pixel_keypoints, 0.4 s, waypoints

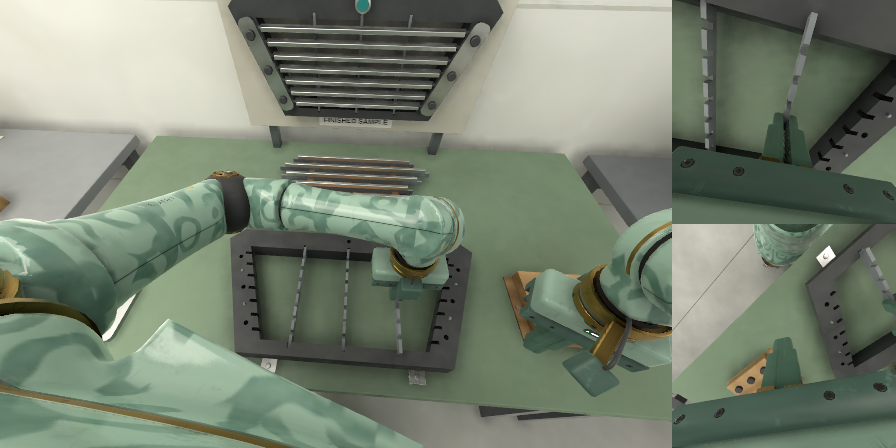R 270 159 371, -1 61 79, -85 -43 32, 0. L 114 130 515, 0 61 79, 100 6 -5, 4. Base. Head 23 53. Camera 543, 0 -61 -80

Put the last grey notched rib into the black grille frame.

R767626500 L572559514564605512554604512 B500500500 E500500
